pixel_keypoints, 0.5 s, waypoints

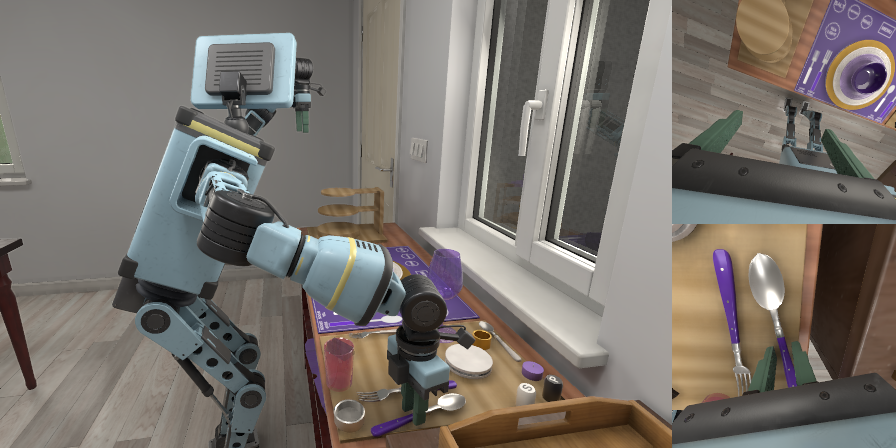R 135 323 642, 2 96 28, 39 25 -88, 23. L -125 -354 1374, 1 96 28, 28 27 -92, 110. Base. Camera 524, -1 -96 -29

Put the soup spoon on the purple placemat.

R579693504572775488579788520 L464306500469358500462356500 B500500500
